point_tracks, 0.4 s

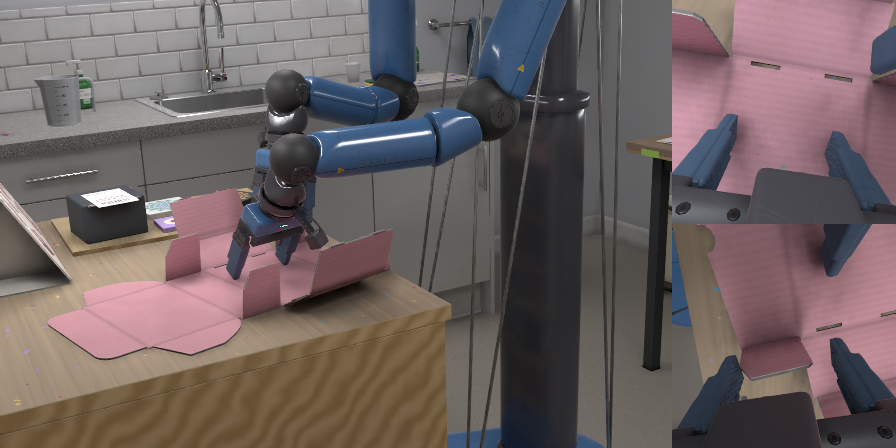R -92 -10 1574, -3 98 21, -78 11 -62, 86. L -126 62 1458, -29 71 64, 78 -21 59, 86. Base. Camera 484, -5 -96 -28
0: (284.5, 150.1, 1.548)
1: (306.7, 214.5, 1.607)
2: (258.3, 220.7, 1.541)
10: (276.2, 208.1, 1.381)
11: (284.5, 253.1, 1.489)
12: (230.5, 268.6, 1.427)
base: (0.000, 0.000, 0.000)

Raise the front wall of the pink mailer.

0: (269.4, 141.0, 1.527)
1: (292.6, 206.6, 1.585)
2: (242.8, 212.6, 1.520)
10: (276.7, 213.0, 1.382)
11: (284.9, 257.9, 1.490)
12: (231.2, 273.6, 1.428)
